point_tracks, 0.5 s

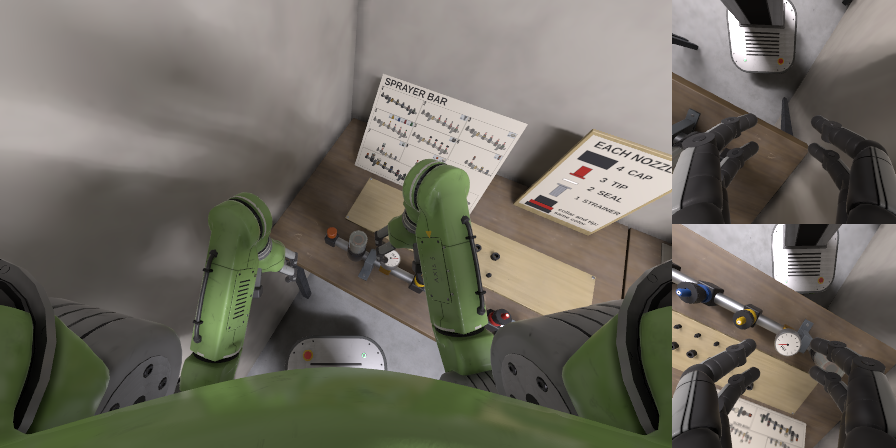R 148 63 647, 0 45 89, -100 1 0, 60, tips 19 -38 147, 18 38 147, -18 38 146, -18 -37 146. L -150 111 667, -1 45 89, -100 0 -1, 60, tips 18 38 147, 18 -38 147, -18 -38 147, -18 38 147. Base. Head 0 63. Camera 813, 0 -45 -89
0: (412.8, 227.2, 0.540)
1: (417.4, 250.2, 0.647)
2: (382.5, 250.5, 0.647)
3: (0.019, -0.038, 0.147)
4: (0.018, 0.038, 0.147)
5: (-0.018, 0.038, 0.146)
6: (-0.018, -0.037, 0.146)
10: (259.5, 251.6, 0.560)
11: (254.4, 270.2, 0.667)
12: (288.2, 270.0, 0.667)
13: (0.018, 0.038, 0.147)
14: (0.018, -0.038, 0.147)
15: (-0.018, -0.038, 0.147)
16: (-0.018, 0.038, 0.147)
base: (0.000, 0.000, 0.000)
head: (0.001, 1.101)

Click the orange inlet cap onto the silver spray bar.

done
